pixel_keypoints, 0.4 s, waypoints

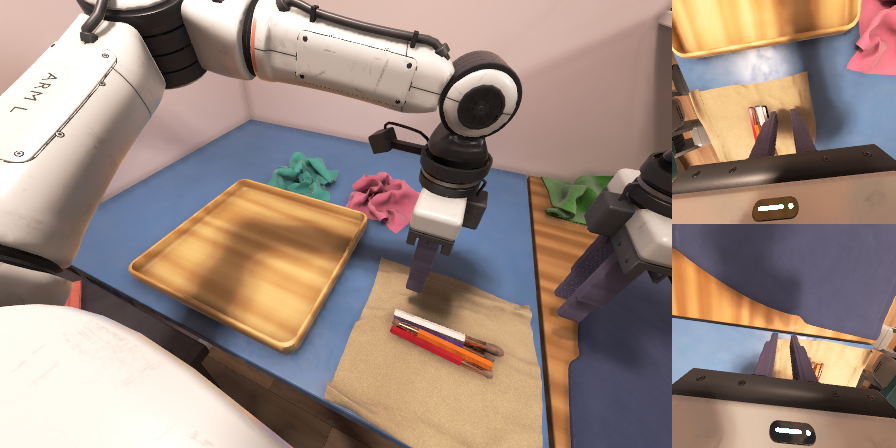R 315 103 373, 0 75 67, -42 61 -67, 23. L 125 77 421, 0 75 67, 42 -60 68, 24. Base. Head 32 42. Camera 398, 0 -74 -67

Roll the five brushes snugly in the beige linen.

R733521609687591585688625592 L578461627567534599560559613 B500500500 E501500
